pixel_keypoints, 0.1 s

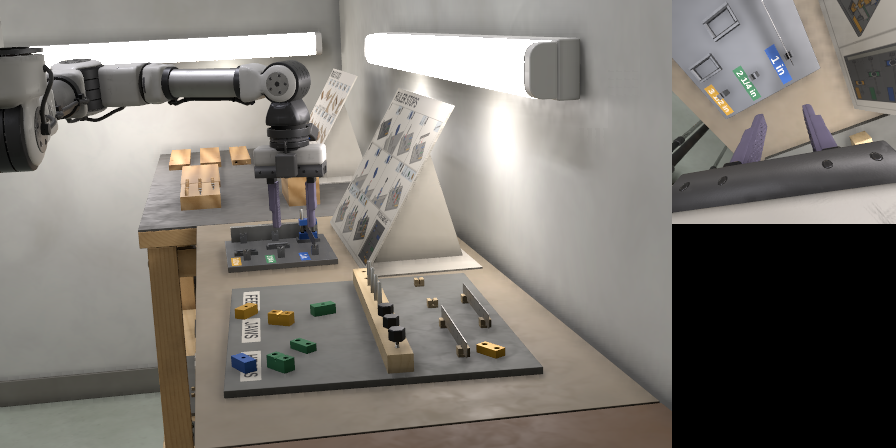R -69 -7 1572, 5 97 22, 99 -2 -14, 46. Base. Camera 404, -5 -98 -21

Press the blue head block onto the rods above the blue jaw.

R449393464434505466474505462 B500500500
